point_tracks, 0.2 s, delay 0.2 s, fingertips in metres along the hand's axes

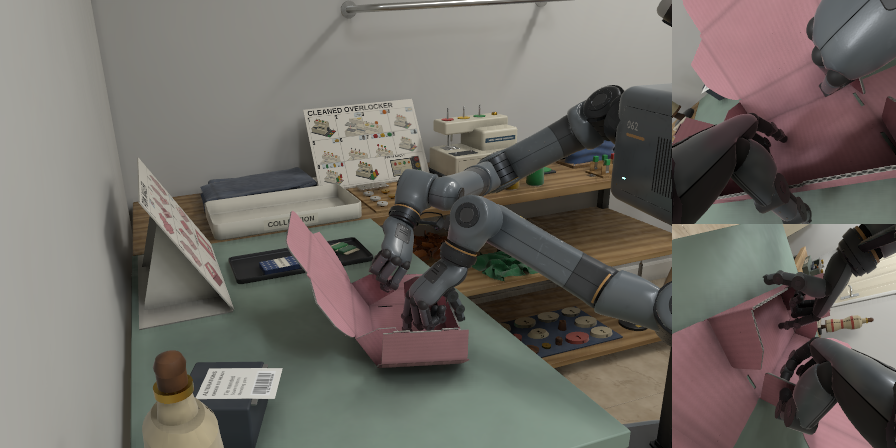R 86 125 1213, -52 80 30, 3 37 -93, 0, tips 16 36 107, 24 52 109, 6 45 64, -14 43 56. L 180 189 1098, 21 89 41, 91 -32 25, 62, tips 18 9 122, 28 -96 126, 6 -44 75, -13 -40 66. Base. Camera 581, -5 -94 -33
0: (410.0, 237.9, 1.177)
1: (376.6, 282.2, 1.222)
2: (377.6, 286.7, 1.204)
3 thumb: (0.016, 0.036, 0.107)
4 index: (0.024, 0.052, 0.109)
5 middle: (0.006, 0.045, 0.064)
6 ring: (-0.014, 0.043, 0.056)
10: (423.1, 269.6, 1.049)
11: (452.0, 317.3, 1.108)
12: (413.0, 333.7, 1.088)
13 thumb: (0.018, 0.009, 0.122)
14 index: (0.028, -0.096, 0.126)
15 middle: (0.006, -0.044, 0.075)
16 ring: (-0.013, -0.040, 0.066)
base: (0.000, 0.000, 0.000)

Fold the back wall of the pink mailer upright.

0: (418.1, 248.5, 1.181)
1: (382.0, 288.9, 1.231)
2: (382.2, 293.7, 1.213)
3 thumb: (0.020, 0.055, 0.097)
4 index: (0.023, 0.035, 0.097)
6 ring: (-0.013, 0.042, 0.057)
10: (420.3, 278.0, 1.053)
11: (451.5, 323.7, 1.111)
12: (414.9, 341.4, 1.092)
13 thumb: (0.019, 0.008, 0.122)
14 index: (0.028, -0.090, 0.127)
15 middle: (0.006, -0.044, 0.074)
16 ring: (-0.013, -0.040, 0.067)
